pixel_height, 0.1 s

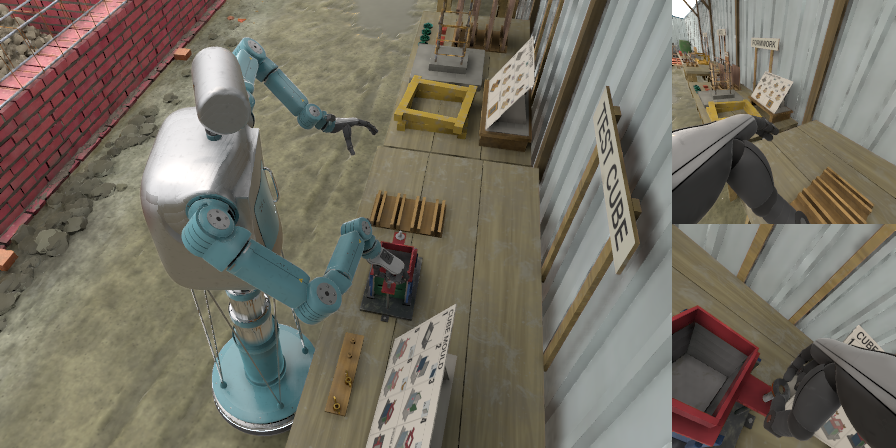R 136 1260 928, 0 100 0, 91 0 -40, 14, tips 17 26 107, 17 66 108, 6 43 67. L 78 1146 1449, 63 64 -44, -57 0 -82, 96, tips 15 26 115, 21 -119 116, 4 -120 117. Base. Camera 1421, -2 73 68, 100 2 0

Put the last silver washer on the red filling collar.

R389281156498501498497t500502499i500497499m500500500 Lt501501500i500500500m500500500 B500500500
